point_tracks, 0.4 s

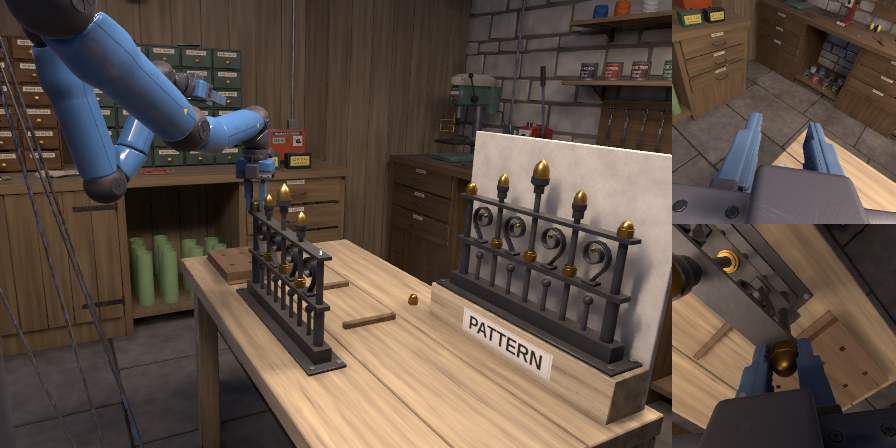R -216 -52 1398, -3 97 25, -100 -5 8, 25. L -359 -368 1550, 44 8 89, 88 15 -45, 40. Base. Camera 573, 3 -97 -25
0: (254.5, 159.3, 1.368)
1: (263.1, 204.2, 1.397)
2: (246.6, 203.4, 1.400)
10: (186.6, 87.1, 1.442)
11: (222.5, 100.1, 1.536)
12: (206.7, 99.3, 1.563)
base: (0.000, 0.000, 0.000)

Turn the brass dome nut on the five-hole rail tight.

0: (254.6, 159.4, 1.369)
1: (265.3, 204.3, 1.398)
2: (244.4, 203.5, 1.399)
10: (186.6, 87.1, 1.442)
11: (222.5, 100.1, 1.536)
12: (206.7, 99.2, 1.563)
